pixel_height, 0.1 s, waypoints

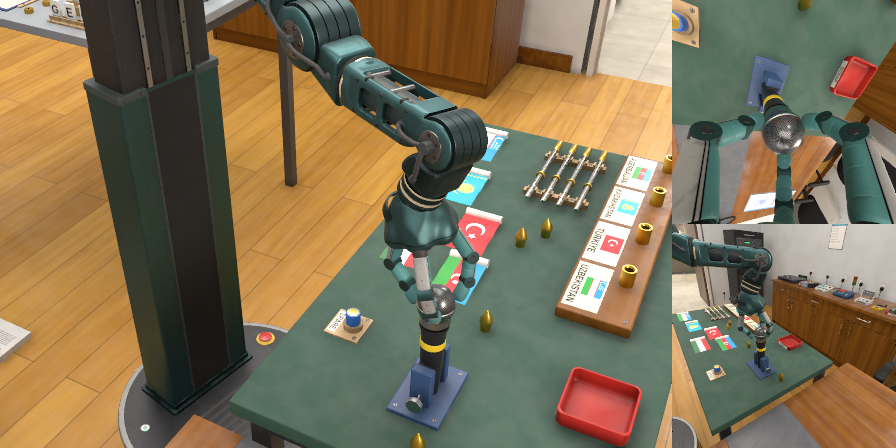R 129 689 795, 22 96 -18, 73 -28 -63, 50, tips 0 -35 152, 28 16 153, -27 16 153. Camera 870, 0 58 81, 100 1 0

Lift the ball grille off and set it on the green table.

R435298181500444500482t500519494i480488491m520488491
